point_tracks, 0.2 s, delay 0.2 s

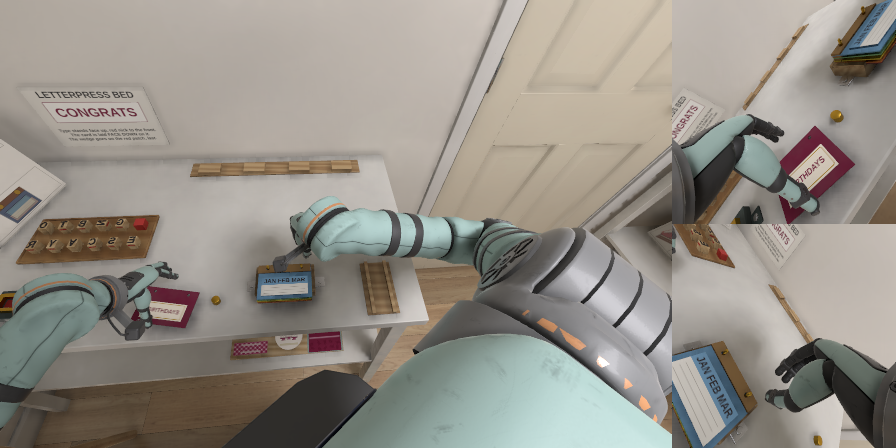R -66 46 608, -5 61 79, -38 -74 55, 21, tips 13 23 105, 18 56 105, 4 56 105. L -338 143 579, -5 62 79, -11 78 -62, 81, tips 13 10 103, 18 -89 104, 3 -90 105. Base. Head -40 49. Camera 1414, 5 -61 -79
0: (299.6, 207.0, 0.513)
1: (305.4, 253.8, 0.597)
2: (299.0, 238.1, 0.619)
3: (0.013, 0.023, 0.105)
4: (0.018, 0.056, 0.105)
5: (0.004, 0.056, 0.105)
10: (129.0, 265.8, 0.484)
11: (146.5, 322.8, 0.548)
12: (171.3, 274.1, 0.610)
13: (0.013, 0.010, 0.103)
14: (0.018, -0.089, 0.104)
15: (0.003, -0.090, 0.105)
base: (0.000, 0.000, 0.000)
head: (-0.698, 0.850)

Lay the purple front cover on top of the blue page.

0: (300.2, 207.0, 0.514)
1: (306.3, 254.0, 0.597)
2: (299.2, 238.0, 0.620)
3: (0.013, 0.021, 0.105)
4: (0.018, 0.058, 0.105)
5: (0.004, 0.058, 0.105)
10: (129.6, 267.4, 0.487)
11: (147.0, 324.0, 0.550)
12: (171.7, 275.3, 0.612)
head: (-0.697, 0.851)
